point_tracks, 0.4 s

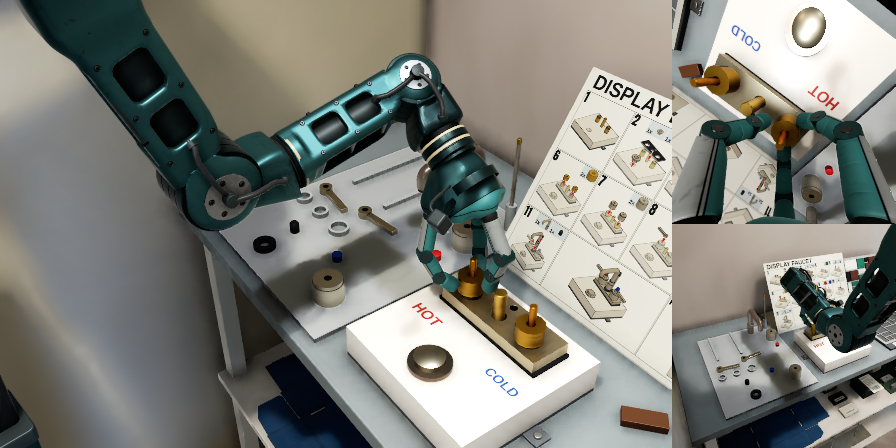R 169 63 915, 18 89 42, -58 -25 78, 36, tips 0 -26 152, 23 13 153, -22 13 153. Base. Camera 693, -4 -80 -59
0: (460.6, 185.6, 0.865)
1: (488.1, 280.8, 0.893)
2: (455.7, 267.3, 0.937)
3: (0.000, -0.026, 0.152)
4: (0.023, 0.013, 0.153)
5: (-0.022, 0.013, 0.153)
base: (0.000, 0.000, 0.000)

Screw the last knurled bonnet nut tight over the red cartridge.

0: (452.3, 198.6, 0.849)
1: (490.7, 272.9, 0.910)
2: (450.1, 279.5, 0.922)
3: (0.000, -0.022, 0.152)
4: (0.018, 0.011, 0.152)
base: (0.000, 0.000, 0.001)
